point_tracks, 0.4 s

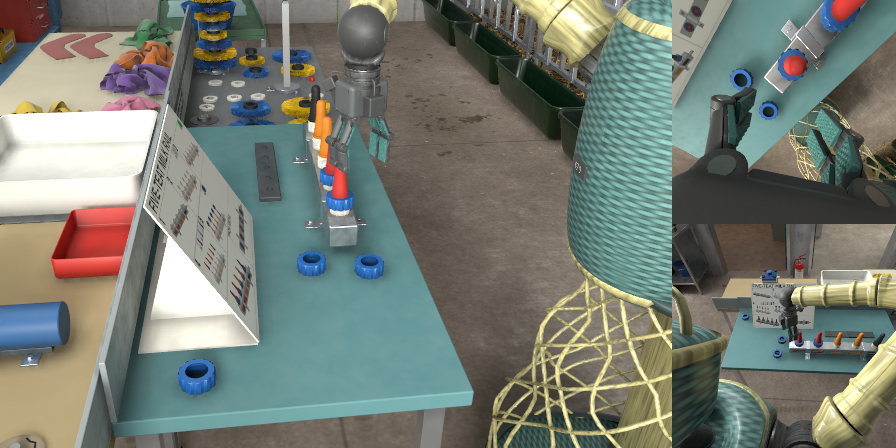R 44 -125 1246, -1 86 50, 84 -27 48, 78. Base. Camera 717, 2 -87 -50
0: (360.5, 93.5, 1.185)
1: (336.6, 161.4, 1.222)
2: (379.7, 149.9, 1.269)
base: (0.000, 0.000, 0.000)

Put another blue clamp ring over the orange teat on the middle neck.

0: (372.6, 151.4, 1.168)
1: (354.2, 222.0, 1.193)
2: (384.5, 201.9, 1.261)
